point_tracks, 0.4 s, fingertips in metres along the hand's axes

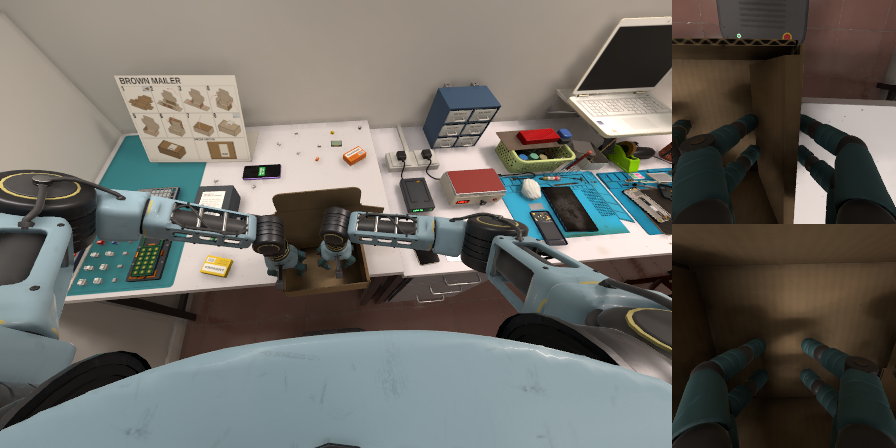R -1 114 704, 0 50 87, -99 9 -6, 34, tips 19 -25 131, 19 25 131, -19 25 131, -19 -25 131. L -143 133 674, 1 50 87, -99 10 -5, 34, tips 19 17 131, 19 -33 131, -19 -33 131, -19 18 131. Base. Camera 1485, 0 -50 -87
0: (335.0, 243.4, 0.600)
1: (343.3, 258.5, 0.706)
2: (326.2, 260.2, 0.703)
3 thumb: (0.019, -0.025, 0.131)
4 index: (0.019, 0.025, 0.131)
5 middle: (-0.019, 0.025, 0.131)
6 ring: (-0.019, -0.025, 0.131)
10: (278.4, 252.0, 0.570)
11: (278.3, 268.3, 0.672)
12: (296.5, 266.2, 0.675)
13 thumb: (0.019, 0.017, 0.131)
14 index: (0.019, -0.033, 0.131)
15 middle: (-0.019, -0.033, 0.131)
16 ring: (-0.019, 0.018, 0.131)
base: (0.000, 0.000, 0.000)

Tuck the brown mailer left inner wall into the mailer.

0: (335.5, 244.8, 0.607)
1: (344.4, 259.5, 0.713)
2: (326.4, 261.3, 0.710)
3 thumb: (0.019, -0.026, 0.132)
4 index: (0.019, 0.028, 0.133)
6 ring: (-0.019, -0.027, 0.132)
10: (276.9, 251.9, 0.569)
11: (277.6, 268.2, 0.672)
12: (294.6, 266.2, 0.674)
13 thumb: (0.019, 0.015, 0.131)
14 index: (0.019, -0.032, 0.131)
15 middle: (-0.019, -0.033, 0.132)
16 ring: (-0.019, 0.010, 0.131)
